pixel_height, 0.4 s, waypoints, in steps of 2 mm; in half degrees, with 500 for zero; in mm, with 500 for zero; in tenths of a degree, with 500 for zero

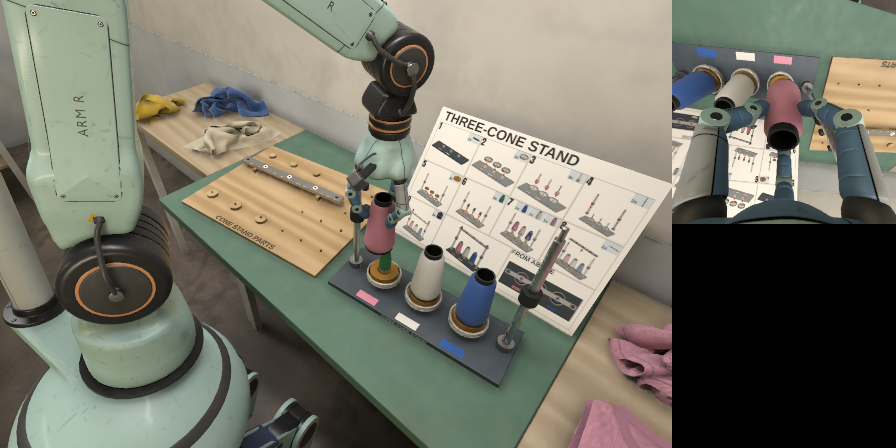R 72 407 491, 0 100 0, -45 0 89, 37, tips 0 -27 146, 22 13 146, -24 14 146. Base. Camera 1397, -1 66 75, 100 1 0

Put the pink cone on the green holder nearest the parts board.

R390208492500500499485t500516493i480488489m520488490 B500500500
